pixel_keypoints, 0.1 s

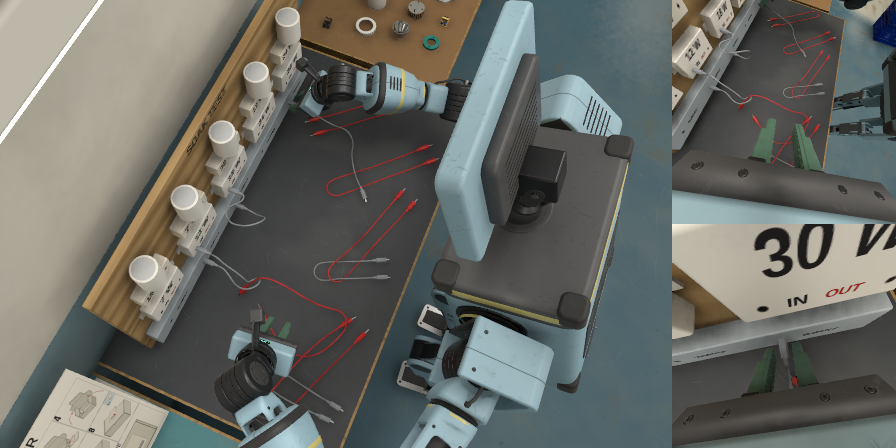R -104 -318 1595, -56 6 83, 39 -86 33, 24. L -112 197 1161, 17 -29 94, 95 29 -8, 24. Base. Camera 1446, 1 -36 -93

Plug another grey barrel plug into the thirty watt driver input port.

R487301494 L423697500 B500500500
